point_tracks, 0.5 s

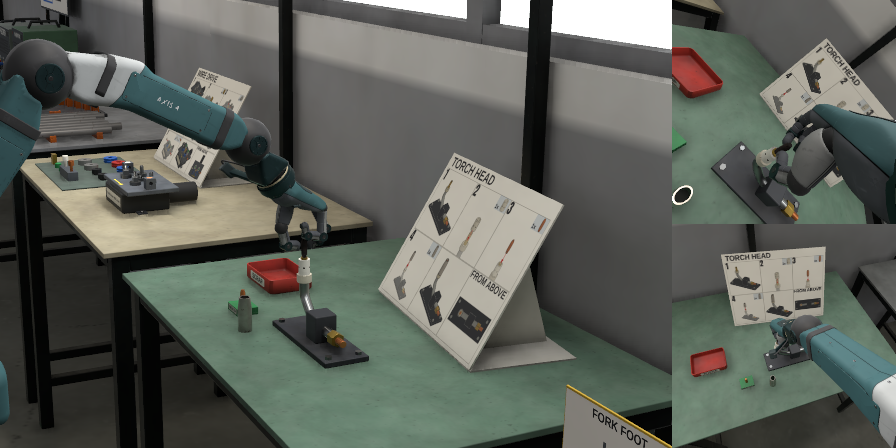R -56 49 1910, 0 96 26, 83 -14 53, 5, tips 18 34 104, 19 63 107, 7 45 69. Camera 693, 1 -97 -26
0: (302.0, 183.1, 1.879)
1: (296.1, 252.8, 1.904)
2: (308.4, 250.5, 1.917)
3: (0.018, 0.034, 0.104)
4: (0.019, 0.063, 0.107)
5: (0.007, 0.045, 0.069)

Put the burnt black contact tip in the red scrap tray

0: (303.7, 182.1, 1.880)
1: (296.6, 251.9, 1.904)
2: (311.1, 249.2, 1.920)
3: (0.018, 0.030, 0.106)
4: (0.017, 0.064, 0.107)
5: (0.007, 0.044, 0.074)
